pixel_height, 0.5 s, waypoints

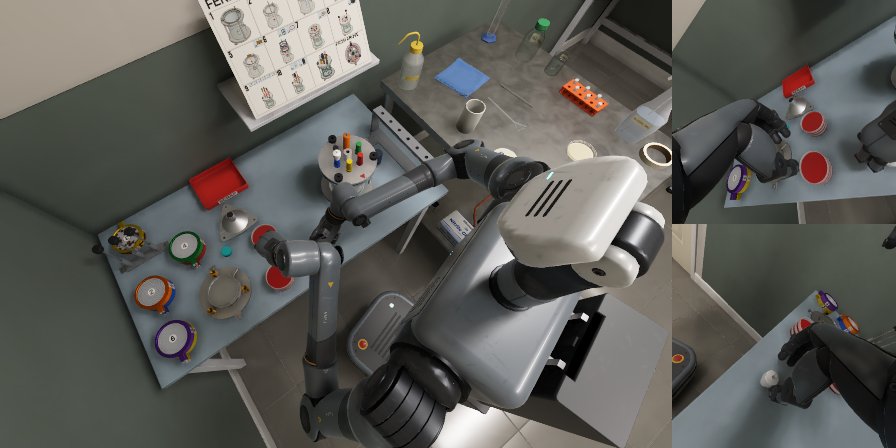R -51 991 345, -1 100 0, -70 0 -71, 42, tips 16 18 123, 26 76 125, 6 76 125, -13 40 67. L -166 798 263, -1 100 -1, 79 1 -61, 37, tips 17 -20 124, 26 -73 125, 6 -73 125, -13 -40 66. Base. Camera 1043, -2 92 40, 100 2 0

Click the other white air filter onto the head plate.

R327249018500500500501t500500501i500500500m500500500r500500500 L280252245500500500501t500500500i500500500m500500500r500500500 B500500500
